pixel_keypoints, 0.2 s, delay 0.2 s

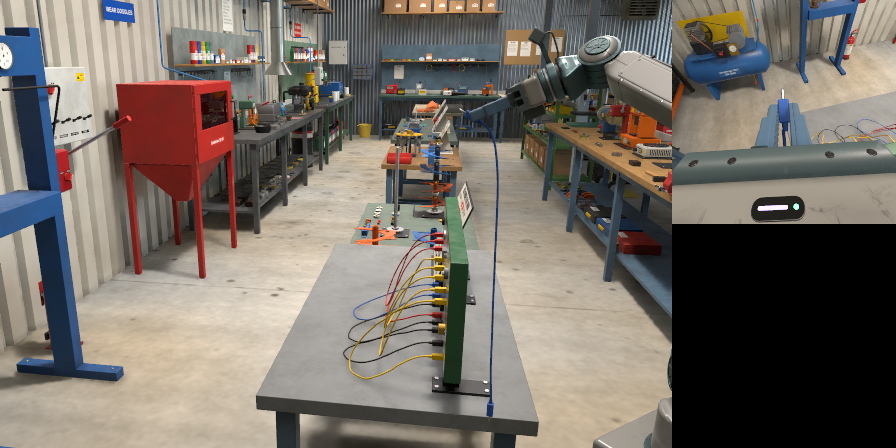R 264 -204 1080, -86 32 41, 33 -26 91, 12. Base. Camera 773, 0 -96 -28

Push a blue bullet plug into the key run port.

R679291418611335425612333417 B500500500
